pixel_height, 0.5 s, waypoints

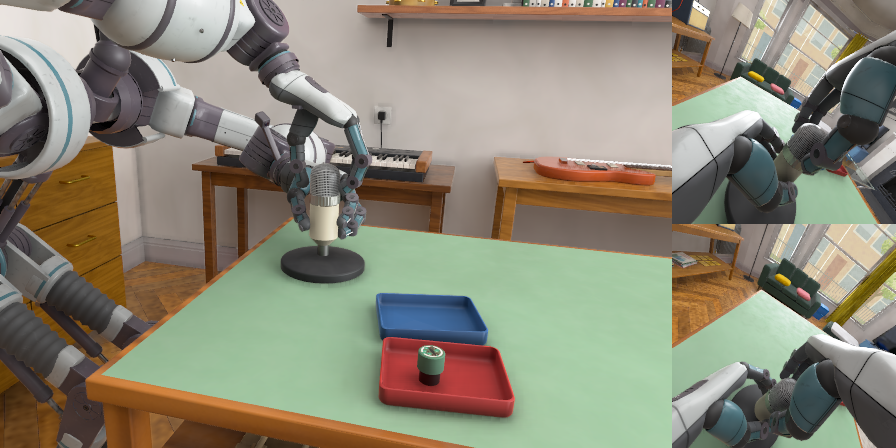R -11 173 820, -1 100 -1, 95 0 -31, 55, tips 21 20 153, 30 96 154, 6 95 154. L -11 244 820, 2 44 -90, -100 0 -2, 39, tips 22 -28 153, 31 -87 154, 6 -88 155. Camera 323, 1 29 96, 100 -3 0

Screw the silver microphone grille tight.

R324178150502406499501t500501500 L323225073500500500485t499464489i499525492m501513496
